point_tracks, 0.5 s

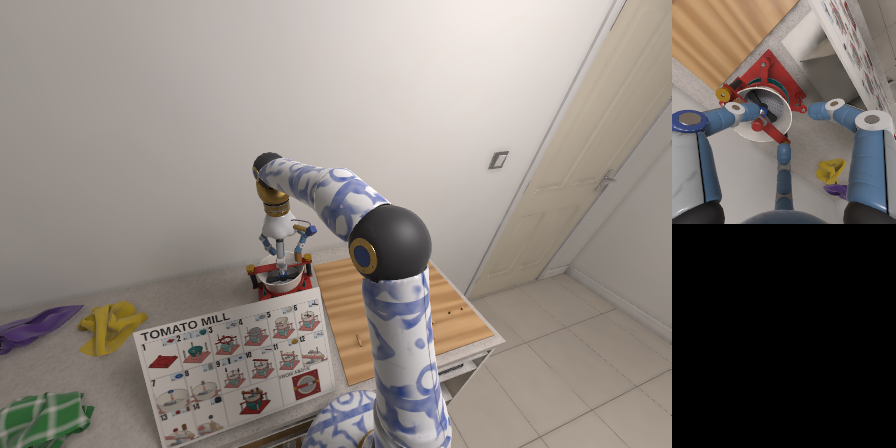R -141 91 625, -1 82 57, -80 33 -49, 59, tips 0 -38 139, 32 19 139, -32 19 139. Base. Camera 1621, 0 -82 -57
0: (278.4, 219.7, 0.557)
1: (296.9, 249.9, 0.645)
2: (271.0, 261.4, 0.606)
3: (0.000, -0.038, 0.139)
4: (0.032, 0.019, 0.139)
5: (-0.032, 0.019, 0.139)
base: (0.000, 0.000, 0.000)

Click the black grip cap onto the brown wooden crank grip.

done
